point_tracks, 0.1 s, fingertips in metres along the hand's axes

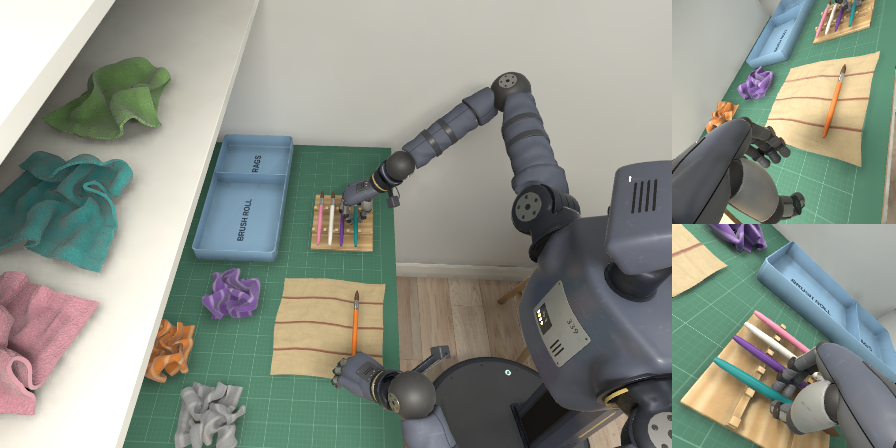R 56 -15 1335, 0 63 77, -100 -3 3, 7, tips 15 36 124, 23 59 125, 7 59 125, -10 40 59, -21 40 54. L 57 321 946, -1 63 78, 68 58 -46, 45, tips 15 -17 124, 21 -77 126, 4 -77 125, -12 -78 122, -28 -80 109. Base. Camera 1840, 0 -63 -78
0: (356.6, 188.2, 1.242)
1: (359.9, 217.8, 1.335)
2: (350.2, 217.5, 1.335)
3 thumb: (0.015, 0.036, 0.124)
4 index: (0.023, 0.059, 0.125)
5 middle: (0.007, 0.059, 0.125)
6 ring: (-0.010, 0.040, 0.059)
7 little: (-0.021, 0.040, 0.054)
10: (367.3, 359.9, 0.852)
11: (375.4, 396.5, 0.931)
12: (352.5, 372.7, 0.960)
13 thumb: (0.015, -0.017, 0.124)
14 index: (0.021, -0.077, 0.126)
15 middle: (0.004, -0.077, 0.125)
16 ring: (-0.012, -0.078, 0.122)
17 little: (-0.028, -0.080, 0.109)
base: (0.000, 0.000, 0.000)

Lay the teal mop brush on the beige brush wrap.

0: (356.7, 184.7, 1.232)
1: (358.7, 214.8, 1.324)
2: (351.5, 214.6, 1.325)
3 thumb: (0.016, 0.048, 0.120)
4 index: (0.022, 0.053, 0.124)
5 middle: (0.006, 0.053, 0.122)
6 ring: (-0.010, 0.041, 0.057)
7 little: (-0.021, 0.041, 0.052)
10: (367.3, 359.9, 0.852)
11: (375.4, 396.6, 0.931)
12: (352.4, 372.7, 0.960)
16 ring: (-0.012, -0.077, 0.122)
